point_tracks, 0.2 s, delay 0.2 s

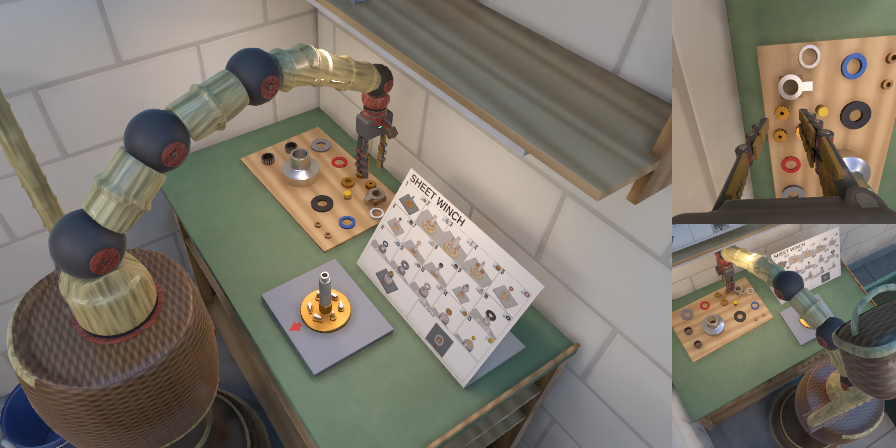R 103 -170 1559, 0 70 72, -83 39 -39, 49. Base. Camera 1104, 0 -69 -72
0: (372.7, 130.3, 1.473)
1: (380.0, 160.1, 1.572)
2: (360.7, 168.5, 1.546)
base: (0.000, 0.000, 0.000)

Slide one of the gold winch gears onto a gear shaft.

0: (372.7, 136.3, 1.491)
1: (380.2, 165.0, 1.591)
2: (361.0, 173.5, 1.565)
